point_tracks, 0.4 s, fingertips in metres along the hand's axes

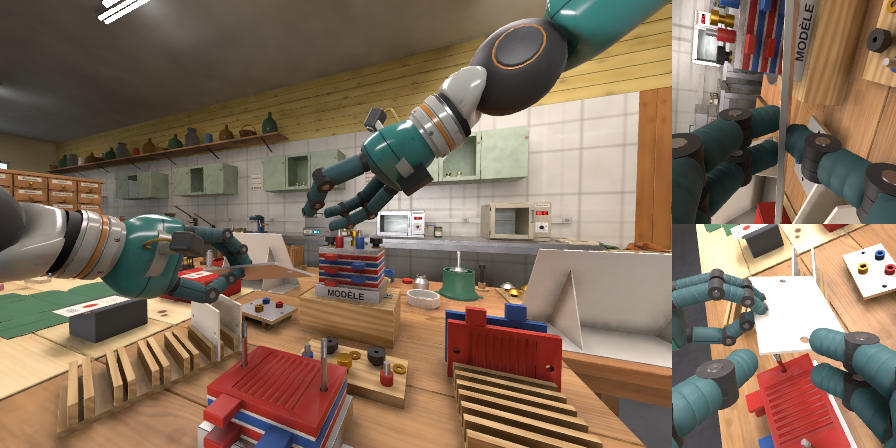R -15 -16 304, -74 52 43, 60 20 78, 30, tips 0 -24 145, 12 23 146, -12 23 146. L -151 66 338, 45 29 84, 0 95 -32, 0, tips 0 7 145, 12 -8 146, -12 -8 146. Base. Head 1 1. Camera 293, 0 -100 -3
0: (400.7, 153.3, 0.252)
1: (311.8, 206.5, 0.284)
2: (335.1, 215.4, 0.323)
3 thumb: (0.000, -0.024, 0.145)
4 index: (0.012, 0.023, 0.146)
5 middle: (-0.012, 0.023, 0.146)
10: (141.2, 252.6, 0.237)
11: (234.1, 273.4, 0.335)
12: (236.1, 260.0, 0.341)
13 thumb: (0.000, 0.007, 0.145)
14 index: (0.012, -0.008, 0.146)
15 middle: (-0.012, -0.008, 0.146)
base: (0.000, 0.000, 0.000)
head: (0.014, 0.025)

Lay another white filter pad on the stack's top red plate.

0: (400.8, 153.4, 0.252)
1: (311.8, 206.6, 0.284)
2: (335.2, 215.5, 0.323)
10: (141.2, 350.2, 0.180)
11: (252.3, 308.3, 0.290)
12: (251.9, 292.9, 0.290)
13 thumb: (0.000, -0.013, 0.133)
14 index: (0.012, 0.009, 0.138)
15 middle: (-0.012, 0.009, 0.138)
